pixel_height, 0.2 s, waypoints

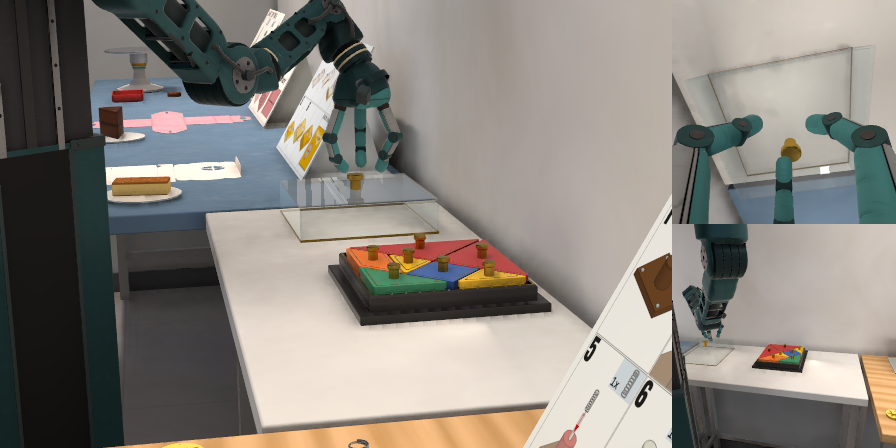R 36 327 1804, -1 100 -1, -87 0 48, 51, tips 0 -33 152, 29 17 152, -29 17 152. Base. Camera 439, 0 23 97, 100 2 0

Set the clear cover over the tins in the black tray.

R356161106501496500500t500500500i499500500m500500500 B501500500
